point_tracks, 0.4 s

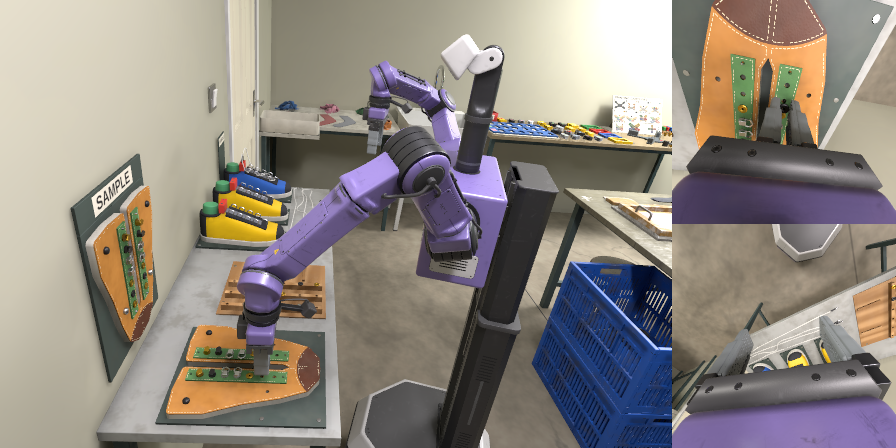R 123 -250 1376, -8 89 45, -25 42 -87, 94. L -148 283 871, -8 89 45, 4 46 -89, 13. Base. Camera 707, 8 -89 -45
0: (378.2, 106.3, 1.322)
1: (376.5, 140.0, 1.426)
2: (370.4, 149.3, 1.326)
10: (261.5, 316.7, 0.816)
11: (260.3, 370.0, 0.856)
12: (262.2, 357.7, 0.886)
base: (0.000, 0.000, 0.000)

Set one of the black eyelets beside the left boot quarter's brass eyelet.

0: (378.2, 106.3, 1.322)
1: (376.5, 139.9, 1.426)
2: (370.4, 149.3, 1.327)
10: (261.5, 319.8, 0.820)
11: (260.7, 370.2, 0.865)
12: (261.8, 362.8, 0.883)
